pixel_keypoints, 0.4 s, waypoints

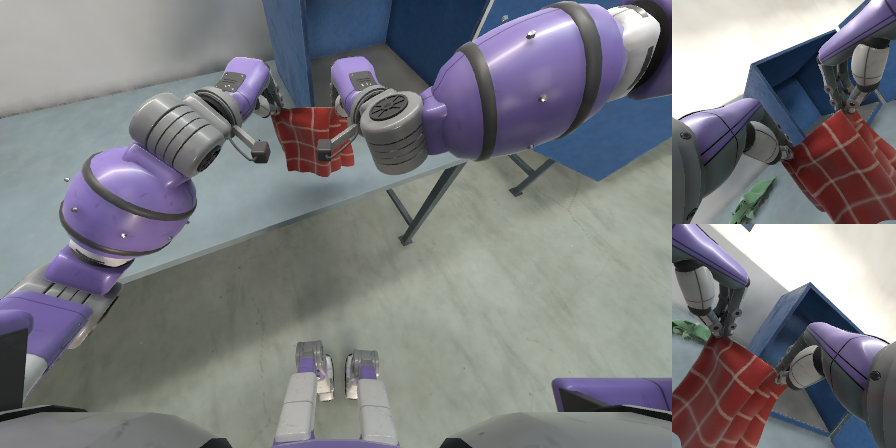R 5 -229 430, -15 -15 98, -19 -97 -18, 0, tips 15 38 125, 21 52 126, 4 50 126, -12 47 122. L -116 -228 429, 15 -16 98, -19 96 18, 0, tips 16 -40 125, 21 -52 126, 4 -48 125, -12 -47 121. Base. Head 0 62. Camera 1321, 0 -47 -88

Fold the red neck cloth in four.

R516273499503329499501313499t507546472i497473485m501485492r500500500 L404275499438329499440313499t506455472i497528485m501513492r500500500 B500430527 E500500
